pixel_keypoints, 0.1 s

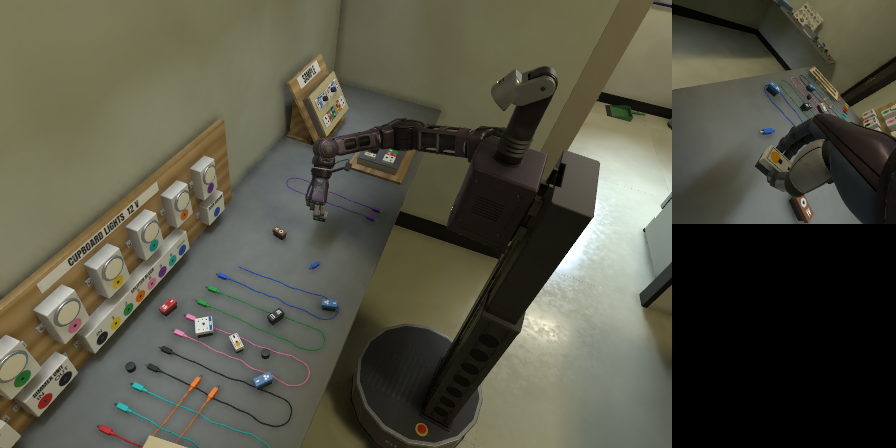R -50 -34 1333, -9 71 70, -14 69 -71, 18, tips 13 24 104, 20 55 105, 6 54 105, -9 36 47, -18 35 42. Base. Camera 1026, 10 -71 -70

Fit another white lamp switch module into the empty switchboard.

R492428524490468518487475526t501511497i499495499m500494498r500500500l500500500 B500500500
